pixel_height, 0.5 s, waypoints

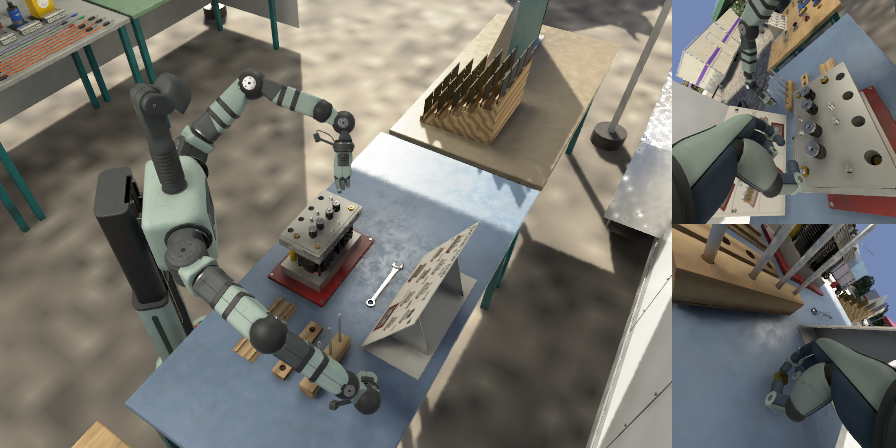R 53 1413 654, 0 100 0, 9 0 100, 6, tips 15 25 90, 15 51 92, 6 37 56, -9 34 50. L -4 1147 1206, 0 100 0, 1 0 100, 15, tips 14 -20 91, 14 -58 91, 5 -37 63, -8 -34 55. Base. Camera 1428, -1 74 68, 100 1 0

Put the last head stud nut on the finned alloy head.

R362390029500500500494t501510496i501491495m500501497r500501498 L338184281500500500499t499500499i500500501m500500500r500500499 B500500500
